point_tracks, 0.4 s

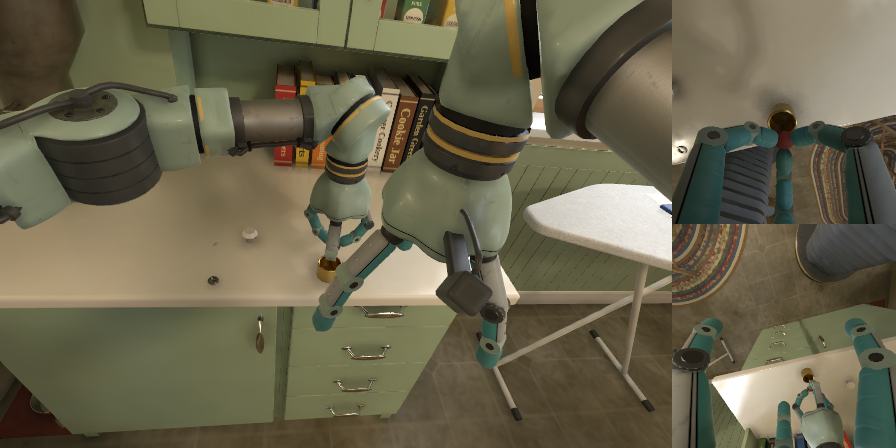R 66 69 322, -13 76 64, -77 -48 42, 142, tips 0 -82 147, 71 41 147, -71 41 147. L -4 39 591, -11 75 65, 93 -16 34, 16, tips 0 17 132, 14 -8 132, -14 -8 131. Camera 478, 13 -76 -64
0: (448.4, 191.9, 0.245)
1: (486.7, 351.0, 0.288)
2: (338.1, 251.5, 0.356)
3: (0.000, -0.082, 0.147)
4: (0.071, 0.041, 0.147)
5: (-0.071, 0.041, 0.147)
10: (341.4, 189.0, 0.513)
11: (342.5, 243.7, 0.598)
12: (323.0, 247.5, 0.585)
13: (0.000, 0.017, 0.132)
14: (0.014, -0.008, 0.132)
15: (-0.014, -0.008, 0.131)

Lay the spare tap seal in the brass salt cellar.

0: (448.0, 191.8, 0.245)
1: (486.4, 350.8, 0.288)
2: (338.0, 251.4, 0.356)
10: (340.6, 188.5, 0.515)
11: (337.9, 243.9, 0.596)
12: (326.5, 246.1, 0.589)
13: (0.000, 0.015, 0.131)
14: (0.011, -0.006, 0.130)
15: (-0.010, -0.006, 0.129)
